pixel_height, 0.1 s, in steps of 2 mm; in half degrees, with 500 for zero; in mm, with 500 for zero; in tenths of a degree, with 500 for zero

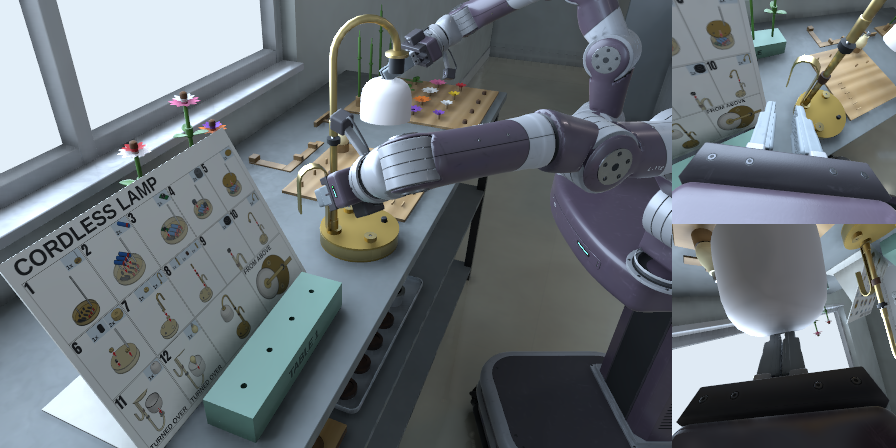R 120 389 1233, -81 45 -37, 35 -12 -93, 6. L -7 422 731, -42 58 69, 85 -2 53, 24. Base. Camera 1421, 0 55 84, 100 0 0

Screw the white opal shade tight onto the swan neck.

R386082505500500500507 L331205488 B500500500
